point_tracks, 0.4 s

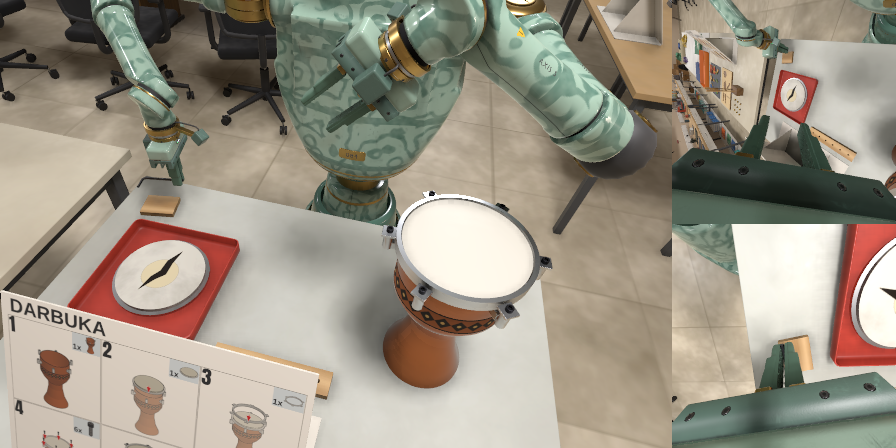R -366 -105 965, -5 69 72, -3 72 -69, 5. L -18 -157 574, -72 34 60, 65 63 43, 40. Base. Camera 732, 5 -69 -72
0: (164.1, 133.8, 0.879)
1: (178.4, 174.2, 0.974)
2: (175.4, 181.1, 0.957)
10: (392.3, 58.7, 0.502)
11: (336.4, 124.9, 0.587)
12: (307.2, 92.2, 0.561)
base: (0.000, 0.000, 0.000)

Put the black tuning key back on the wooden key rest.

0: (170.6, 155.7, 0.916)
1: (183.2, 193.0, 1.010)
2: (180.7, 198.8, 0.996)
10: (392.5, 58.9, 0.502)
11: (336.6, 125.1, 0.587)
12: (307.4, 92.4, 0.562)
